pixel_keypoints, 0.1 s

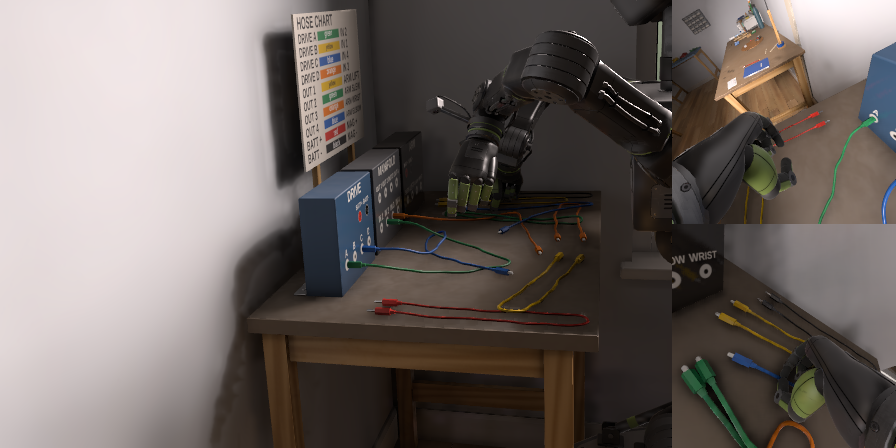R 386 -31 1980, -10 95 30, 23 -27 93, 0, tips 17 37 107, 19 50 108, 7 45 63, -10 43 56, -22 42 51. L 208 -14 1425, -16 93 32, 30 -27 92, 9, tips 18 -30 107, 18 -64 108, 7 -43 74, -10 -40 66, -21 -39 59. Base. Camera 504, -7 -96 -26

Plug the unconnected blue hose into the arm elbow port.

R662408500655481500656478500t500495499i499511499m500498508r500497508l501498505 L630389500617483502615491498t499501499i500500500m500499499r500500500l501500500
